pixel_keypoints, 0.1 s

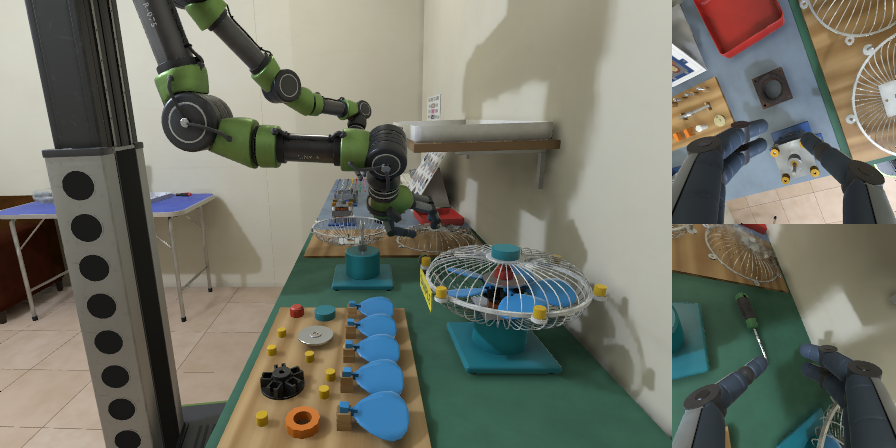R 186 6 880, 66 44 61, 74 -51 -44, 35, tips 0 -27 146, 12 26 146, -12 26 146. L 105 -189 1533, 24 93 29, -50 37 -78, 35, tips 0 27 146, 12 -25 147, -12 -25 147. Base. Camera 407, -3 -97 -25

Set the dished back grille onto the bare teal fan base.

R543463594570516562591502542t500500500i500500500m500500500 L520386481524436473530430483t500500500i500500500m500500500 B500500500
